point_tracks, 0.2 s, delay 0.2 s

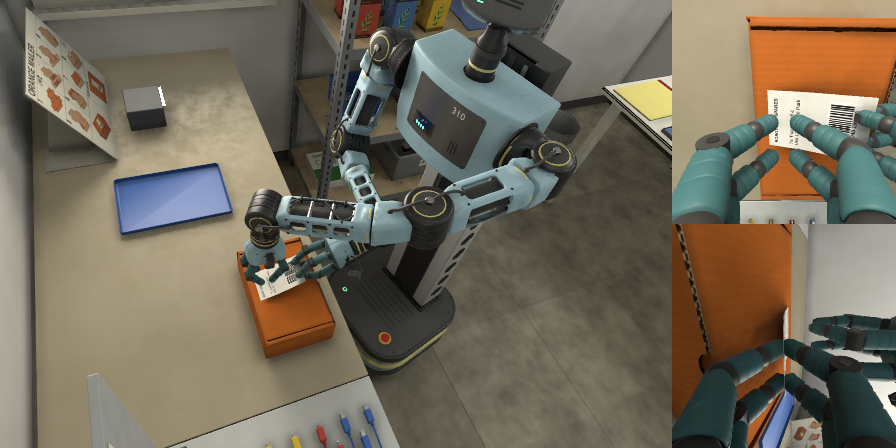R -87 107 1096, -91 42 -2, -21 -49 -84, 0, tips 18 -5 129, 19 5 130, -19 6 130, -19 -4 131. L -164 112 1051, -13 61 78, 92 -22 32, 9, tips 19 13 131, 19 -13 131, -19 -13 131, -19 13 131. Base. Camera 1794, 13 -61 -78
0: (343.9, 246.4, 1.098)
1: (299.6, 269.3, 1.104)
2: (297.2, 265.8, 1.087)
3: (0.018, -0.005, 0.129)
4: (0.019, 0.005, 0.130)
5: (-0.019, 0.006, 0.130)
6: (-0.019, -0.004, 0.131)
10: (264.0, 241.3, 0.957)
11: (269.8, 270.1, 1.056)
12: (257.4, 273.3, 1.046)
13: (0.019, 0.013, 0.131)
14: (0.019, -0.013, 0.131)
15: (-0.019, -0.013, 0.131)
16: (-0.019, 0.013, 0.131)
base: (0.000, 0.000, 0.000)

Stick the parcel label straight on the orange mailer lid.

0: (343.9, 246.3, 1.098)
1: (299.5, 269.3, 1.105)
2: (297.2, 265.8, 1.088)
3: (0.018, 0.013, 0.119)
4: (0.019, -0.026, 0.108)
5: (-0.019, -0.026, 0.108)
6: (-0.019, 0.028, 0.106)
10: (264.9, 252.6, 0.993)
11: (270.4, 279.4, 1.092)
12: (258.5, 282.6, 1.082)
13: (0.019, 0.013, 0.132)
14: (0.019, -0.013, 0.132)
